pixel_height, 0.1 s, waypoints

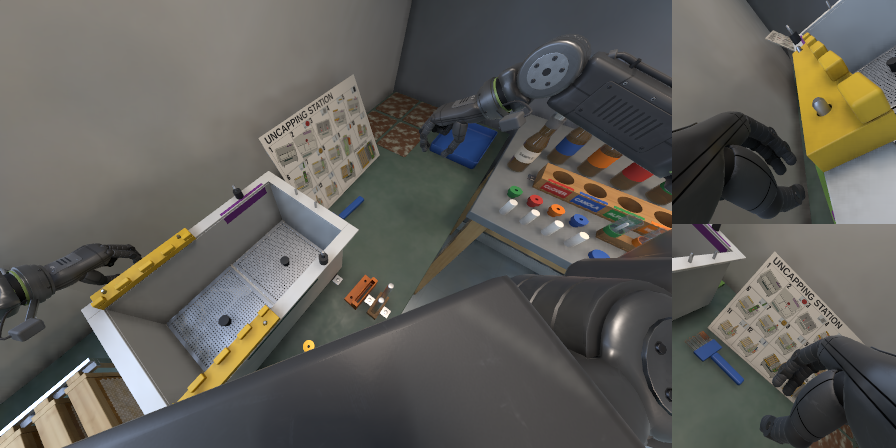R 216 320 399, 0 100 0, -81 0 58, 27, tips 12 19 104, 20 59 105, 5 59 105, -8 34 56, -18 33 50. L -434 453 176, 16 97 20, -40 24 -88, 18, tips 13 -25 104, 20 -56 105, 5 -55 105, -8 -34 55, -18 -33 49. Base. Head -19 57. Camera 615, 0 84 54, 100 0 0

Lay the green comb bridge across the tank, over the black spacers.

R435148295500501499500t500500500i500499500m500500500r500500499l500500499 L146267144511507495493t500493498i500503499m500503499r500500499l500500499 B500500500 E504500
